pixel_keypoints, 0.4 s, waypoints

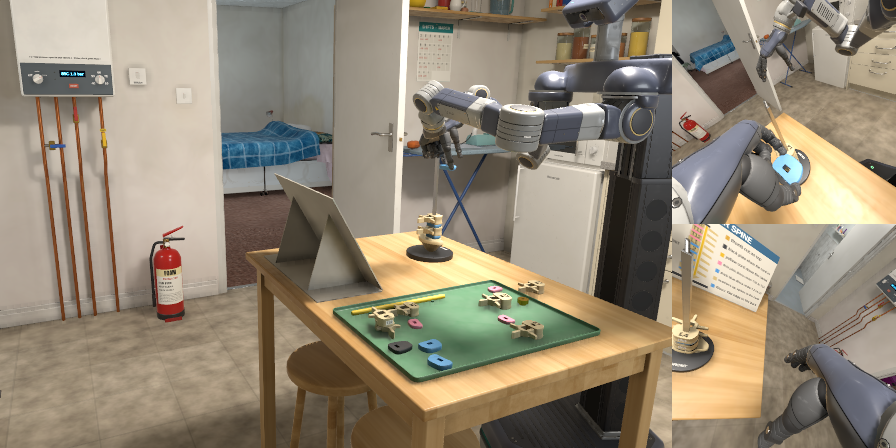R 377 -242 1939, -1 97 25, -100 0 -5, 96, tips 15 -12 123, 21 106 124, 4 106 125, -13 107 122, -28 104 102. L 322 -174 1588, 35 90 26, 6 25 -97, 29, tips 15 -16 124, 15 -74 125, 6 -45 63, -10 -43 56, -22 -41 51. Base. Camera 1275, 1 -97 -25

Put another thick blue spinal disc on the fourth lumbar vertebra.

R608344500622396500589396500 L577314578590370579589369568t501488498i501512498m500500500r500501500l500500500
